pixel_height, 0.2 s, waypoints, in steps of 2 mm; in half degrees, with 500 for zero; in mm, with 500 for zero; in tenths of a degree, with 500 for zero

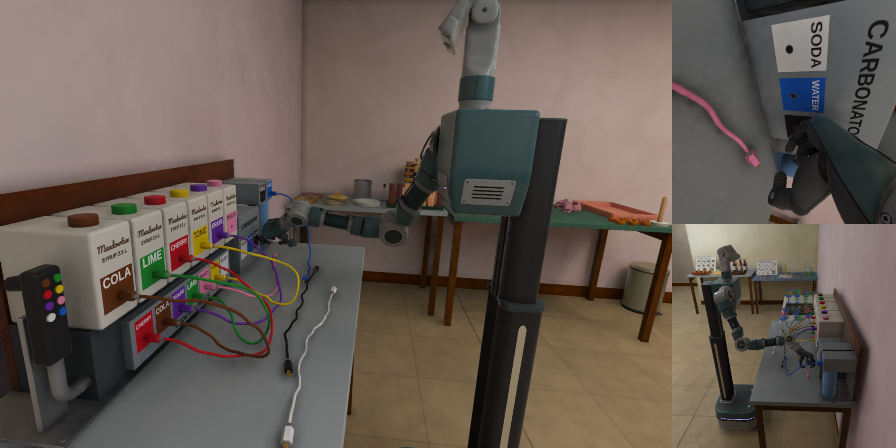R -220 407 1342, -1 71 71, -100 0 -1, 17, tips 17 25 107, 17 69 108, 6 44 74, -10 40 66, -21 39 59. Base. Camera 1290, 1 23 97, 100 -3 0

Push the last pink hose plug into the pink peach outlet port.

R274245436499498500499t501500499i501501500m500500500r500500500l500500500 B500500500
